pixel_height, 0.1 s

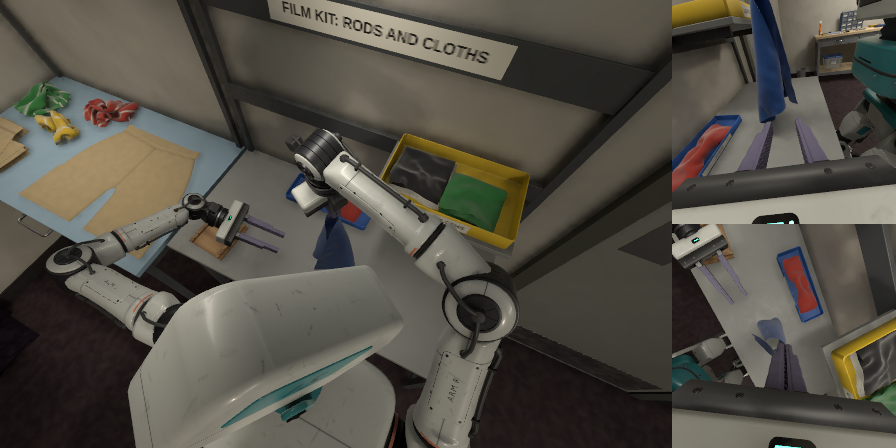R -9 601 376, 7 97 22, 84 -18 51, 2. L -184 827 408, 89 36 -26, -28 0 -96, 42. Base. Camera 973, -1 87 49, 100 1 0

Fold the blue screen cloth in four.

R334209372501509504498 L280243147500502499503 B500500500
